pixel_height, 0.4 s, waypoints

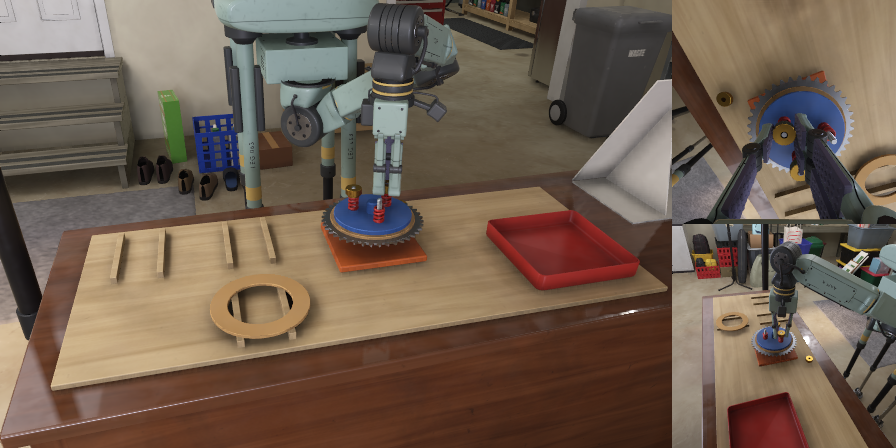R 90 397 840, 0 100 0, -13 0 -99, 25. Base. Camera 520, 0 50 87, 100 -1 0

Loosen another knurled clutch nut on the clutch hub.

R387178125500411500515 B500500500
